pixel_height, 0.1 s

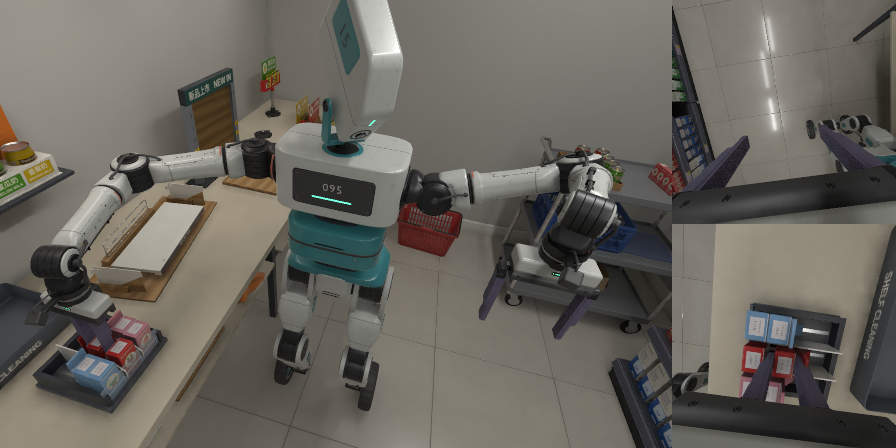R -498 760 492, -1 100 0, -97 -1 26, 35. L 399 543 437, 0 100 0, -96 0 27, 128. Base. Camera 851, 4 60 80, 100 -7 0

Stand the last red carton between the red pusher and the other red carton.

R099342091500500500507 L519320308 B500500500
